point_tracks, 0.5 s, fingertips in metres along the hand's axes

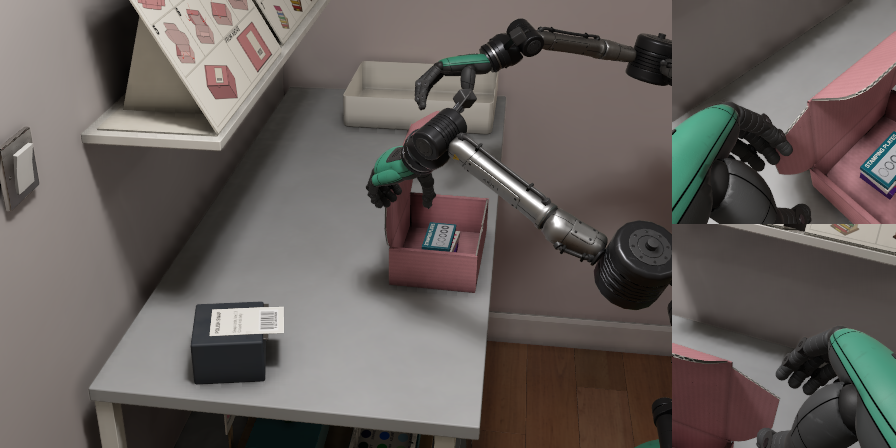R 200 -226 1913, -38 92 1, -92 -38 5, 47, tips 15 16 125, 21 77 125, 4 78 125, -12 78 121, -28 80 109. L 123 -47 1616, 25 64 73, 80 29 -52, 46, tips 15 -16 124, 21 -78 126, 4 -77 125, -13 -78 121, -27 -80 110. Base. Camera 1706, -2 -89 -45
0: (460.8, 50.6, 1.913)
1: (453.1, 113.9, 1.912)
2: (421.4, 101.1, 1.915)
3 thumb: (0.015, 0.016, 0.125)
4 index: (0.021, 0.077, 0.125)
5 middle: (0.004, 0.078, 0.125)
6 ring: (-0.012, 0.078, 0.121)
7 little: (-0.028, 0.080, 0.109)
10: (394.6, 144.1, 1.528)
11: (426.7, 200.3, 1.598)
12: (392.8, 189.3, 1.633)
13 thumb: (0.015, -0.016, 0.124)
14 index: (0.021, -0.078, 0.126)
15 middle: (0.004, -0.077, 0.125)
16 ring: (-0.013, -0.078, 0.121)
17 little: (-0.027, -0.080, 0.110)
base: (0.000, 0.000, 0.000)

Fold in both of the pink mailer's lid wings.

0: (431.0, 52.5, 1.944)
1: (437.4, 113.0, 1.923)
2: (403.9, 108.1, 1.934)
3 thumb: (0.015, 0.015, 0.125)
4 index: (0.020, 0.078, 0.125)
6 ring: (-0.013, 0.078, 0.121)
10: (378.9, 151.0, 1.514)
11: (408.7, 192.8, 1.608)
12: (369.7, 187.6, 1.626)
13 thumb: (0.015, -0.015, 0.124)
17 little: (-0.028, -0.080, 0.109)
